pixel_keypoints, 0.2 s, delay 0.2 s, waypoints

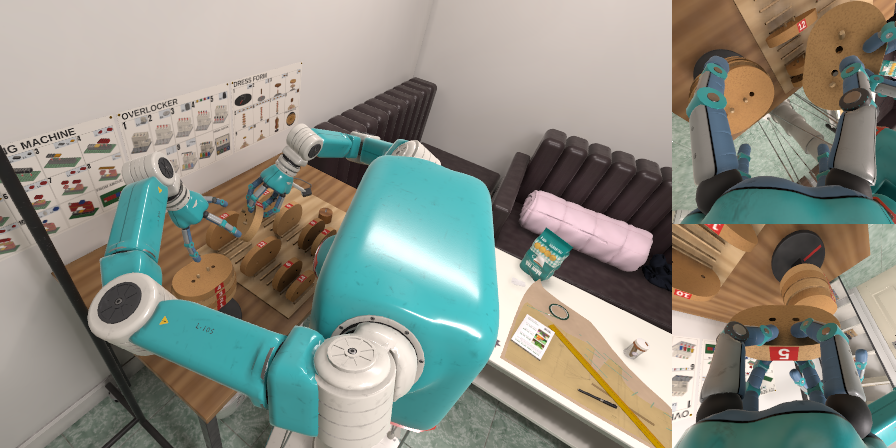R -206 -40 933, -61 75 26, -33 6 -94, 26, tips 0 -18 121, 19 0 122, 0 22 122, -22 0 122. L -296 15 847, 26 51 82, 26 -85 45, 126, tips 0 75 122, 75 0 122, 0 -74 122, -75 0 122. Base. Camera 917, 13 -75 -65

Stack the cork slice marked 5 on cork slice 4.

R442430506413482476410484488t500528479i459501462m500458464r542501464 L344464493382459498372542503t500500500i500500500m500500500r500500500 B501500500
